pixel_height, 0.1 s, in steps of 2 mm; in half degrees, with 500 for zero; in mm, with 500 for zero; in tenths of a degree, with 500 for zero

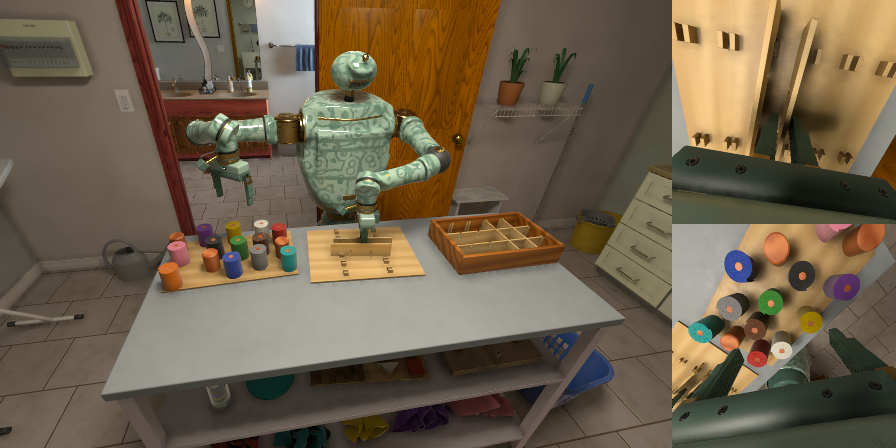R -309 460 880, 0 100 1, -90 -1 43, 110. L 109 624 890, 0 100 -1, -6 1 100, 16. Base. Camera 1492, 1 53 85, 100 -2 0

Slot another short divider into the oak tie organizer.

R234196516 L362239434500500500484 B500500500
